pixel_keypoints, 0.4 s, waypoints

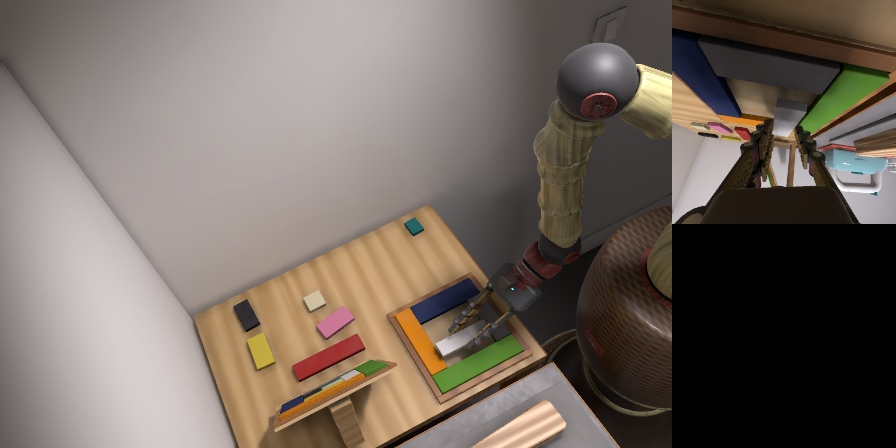R 285 239 1261, -60 72 35, 57 69 -43, 33. Base. Camera 1239, -14 -60 -79

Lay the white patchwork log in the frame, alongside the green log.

R669608499624652497637675501 B500500500
